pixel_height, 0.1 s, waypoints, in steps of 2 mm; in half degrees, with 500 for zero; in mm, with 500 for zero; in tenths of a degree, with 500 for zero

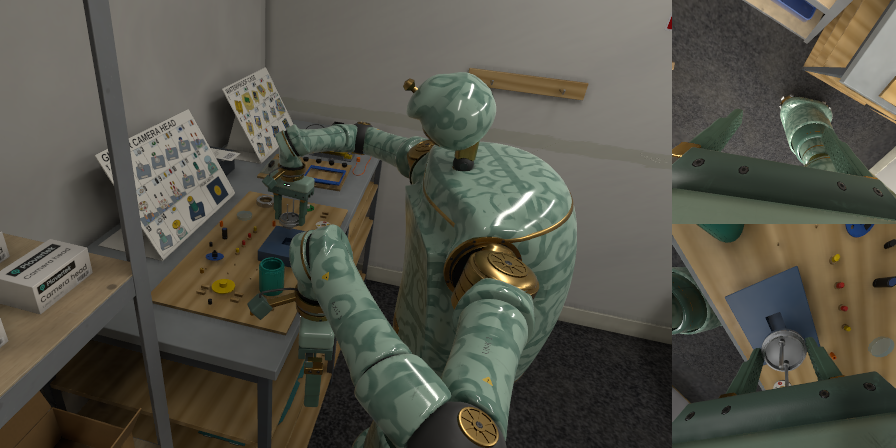R -73 623 1104, 0 100 1, -93 0 37, 59. L 9 565 530, 0 100 0, -1 0 100, 110. Base. Camera 1586, 4 50 87, 100 -8 0

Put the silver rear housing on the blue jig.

R287222478500482500494 L312366511500499500500 B500500500
